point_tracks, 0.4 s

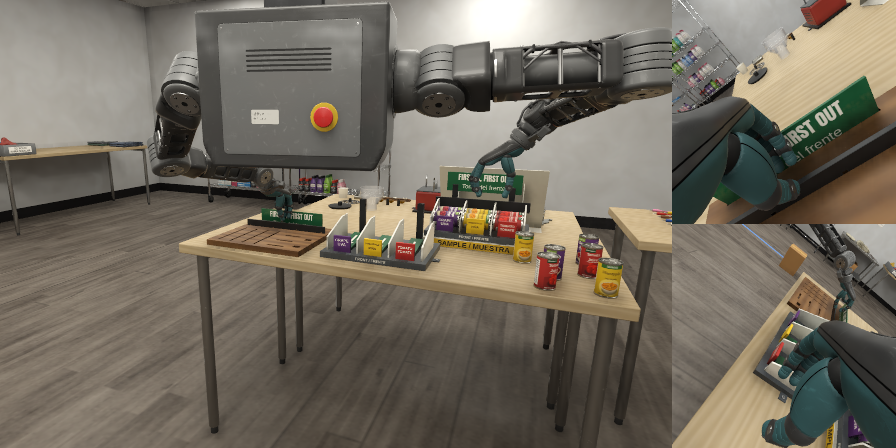R 406 -82 1160, 0 97 24, -94 -9 34, 49, tips 15 15 124, 21 79 126, 4 79 125, -13 79 122. L -189 -28 1641, 7 92 38, -38 38 -84, 16, tips 15 -32 124, 24 -62 126, 6 -63 126, -10 -40 66. Base. Camera 431, 0 -97 -24
0: (495.1, 144.7, 1.131)
1: (505.0, 192.2, 1.148)
2: (477.2, 190.5, 1.172)
3: (0.015, 0.015, 0.124)
4: (0.021, 0.079, 0.126)
5: (0.004, 0.079, 0.125)
6: (-0.013, 0.079, 0.122)
10: (279.9, 184.3, 1.595)
11: (281.3, 217.2, 1.626)
12: (285.9, 213.7, 1.656)
13: (0.015, -0.032, 0.124)
14: (0.024, -0.062, 0.126)
15: (0.006, -0.063, 0.126)
16: (-0.010, -0.040, 0.066)
base: (0.000, 0.000, 0.000)

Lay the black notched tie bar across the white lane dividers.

10: (280.3, 191.9, 1.600)
11: (282.4, 223.9, 1.636)
12: (285.6, 221.4, 1.657)
13: (0.015, -0.037, 0.124)
14: (0.024, -0.056, 0.126)
15: (0.006, -0.057, 0.126)
